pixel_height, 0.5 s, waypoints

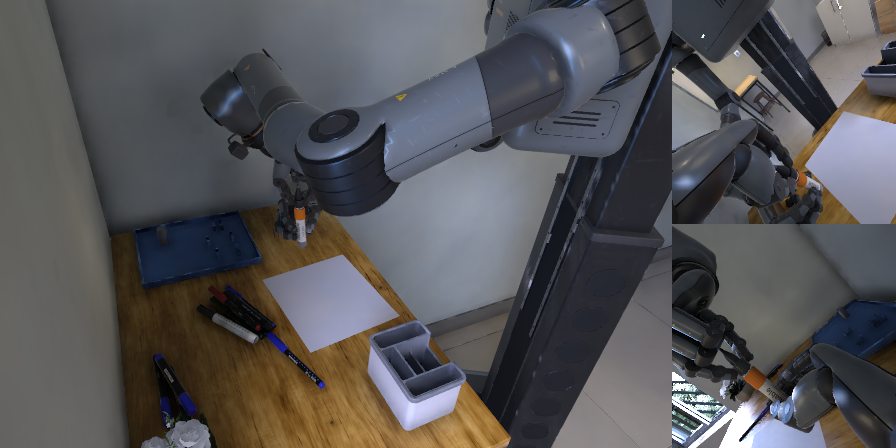R -47 534 770, 16 10 -98, -99 5 -16, 12, tips 17 31 123, 25 59 126, 6 59 124, -14 43 56. L -48 453 761, 4 100 9, -97 6 -23, 5, tips 16 -31 123, 25 -60 125, 6 -45 64, -14 -42 57. Base. Camera 625, 3 56 83, 100 -5 0

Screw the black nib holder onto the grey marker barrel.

R299228091500500500488t501516495i500491497m500493497r500500500 L299195173501542504505t499503500i500497500m500500500r500500500 B500500500
